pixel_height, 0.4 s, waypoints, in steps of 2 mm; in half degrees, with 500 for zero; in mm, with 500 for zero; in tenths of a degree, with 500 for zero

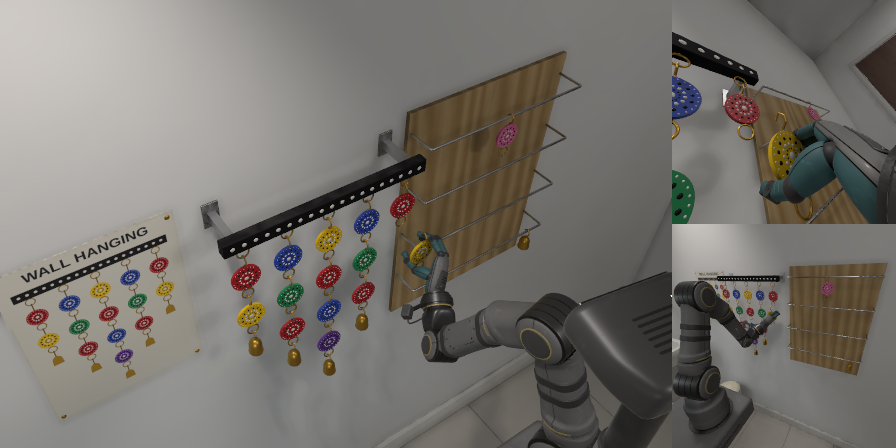R 170 1002 985, -55 0 84, 64 -65 42, 36, tips 13 12 104, 18 63 106, 3 58 105. Base. Camera 2167, 0 69 72, 100 -1 0

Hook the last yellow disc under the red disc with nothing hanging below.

R406246582500500500485t501504500i500496500m500500500 B500500500
